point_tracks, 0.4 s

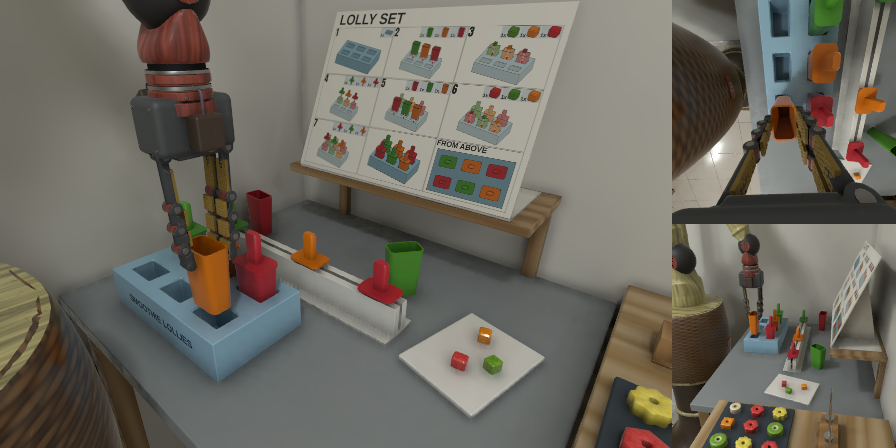R -162 27 491, 0 91 42, 64 -32 70, 36. Camera 394, 1 -91 -42
0: (189.1, 149.1, 0.441)
1: (183.3, 253.7, 0.472)
2: (222.5, 237.4, 0.511)

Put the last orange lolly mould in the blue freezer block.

0: (195.0, 176.7, 0.453)
1: (189.4, 276.3, 0.485)
2: (226.4, 259.2, 0.523)
